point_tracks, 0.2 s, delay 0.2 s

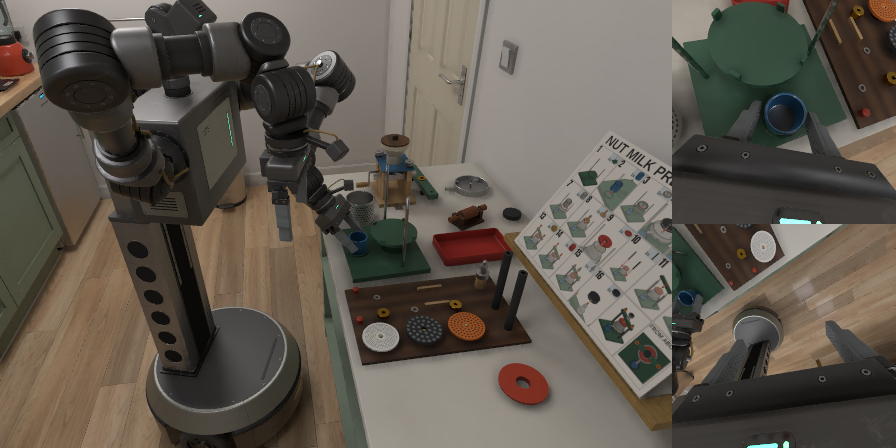R -72 -18 781, 2 83 56, -15 56 -82, 110. L 55 43 1204, 64 73 23, -33 54 -78, 62. Base. Camera 768, -2 -83 -56
0: (287.6, 148.9, 0.714)
1: (300.9, 193.6, 0.834)
2: (284.0, 234.7, 0.728)
10: (326.5, 205.9, 1.177)
11: (351.0, 248.2, 1.173)
12: (360.2, 230.8, 1.236)
base: (0.000, 0.000, 0.000)

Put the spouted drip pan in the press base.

0: (287.6, 148.9, 0.713)
1: (300.9, 193.7, 0.834)
2: (284.0, 234.7, 0.728)
10: (334.8, 181.5, 1.142)
11: (360.1, 225.0, 1.138)
12: (369.1, 208.3, 1.201)
